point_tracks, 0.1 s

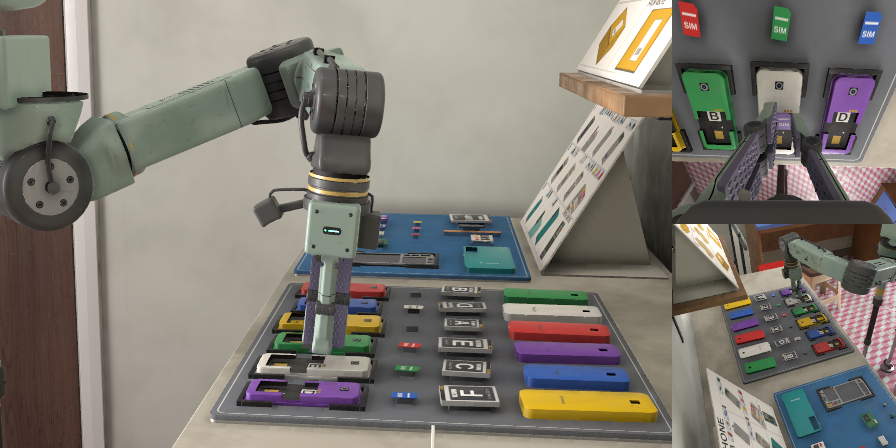R -13 116 1078, -10 98 20, -7 19 -98, 15. Base. Camera 369, 1 -98 -19
0: (333.9, 222.3, 1.054)
1: (324.3, 327.7, 1.095)
2: (321.7, 337.3, 1.061)
base: (0.000, 0.000, 0.000)

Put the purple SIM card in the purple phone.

0: (300.4, 229.7, 1.017)
1: (297.4, 339.7, 1.055)
2: (293.6, 349.1, 1.024)
